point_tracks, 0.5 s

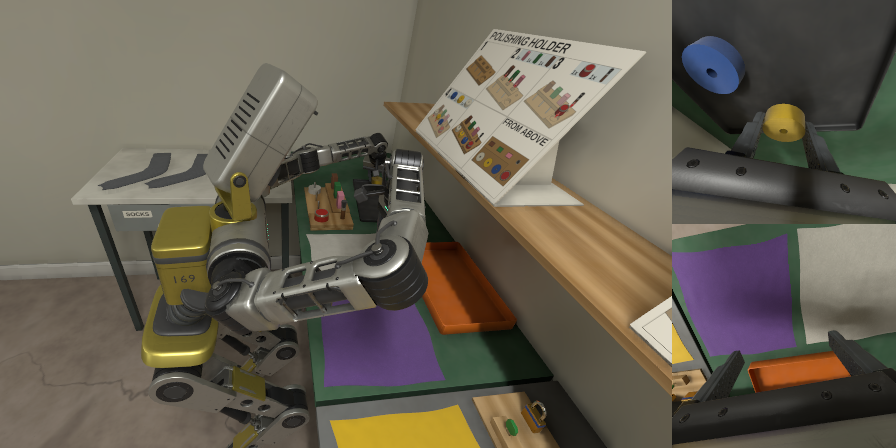R 127 53 801, -8 83 55, -22 -55 80, 110. L 178 -191 1441, 9 55 83, -93 -26 27, 49. Base. Camera 661, 8 -83 -55
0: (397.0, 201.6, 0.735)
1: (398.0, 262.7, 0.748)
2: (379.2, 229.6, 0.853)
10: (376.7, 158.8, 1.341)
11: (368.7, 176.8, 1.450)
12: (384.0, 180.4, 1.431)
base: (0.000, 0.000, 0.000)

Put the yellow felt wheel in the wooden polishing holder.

0: (396.9, 201.5, 0.735)
1: (397.9, 262.6, 0.749)
2: (379.1, 229.5, 0.853)
10: (357.3, 151.9, 1.278)
11: (354.7, 171.5, 1.387)
12: (366.9, 175.9, 1.361)
